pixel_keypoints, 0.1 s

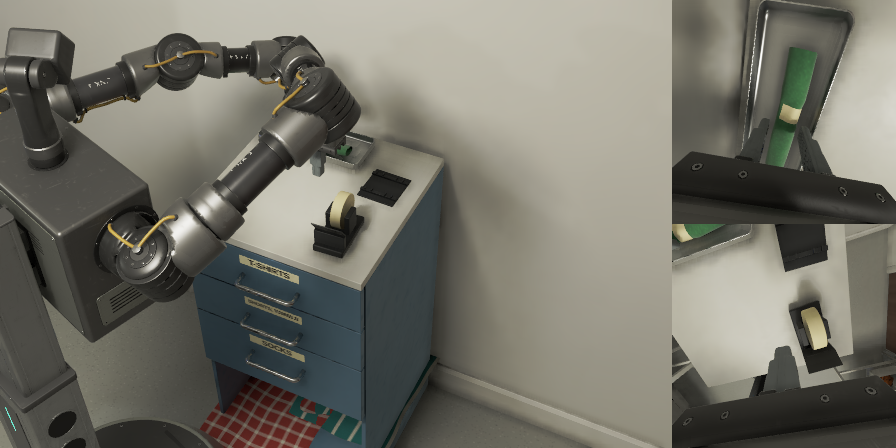R -37 -115 1992, 2 72 69, 87 33 -37, 0. L -62 -223 2256, 13 55 82, -44 78 -45, 40. Base. Camera 1441, -2 -72 -69

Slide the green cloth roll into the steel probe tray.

R480349500 L460295487463360488475332488 B500500500
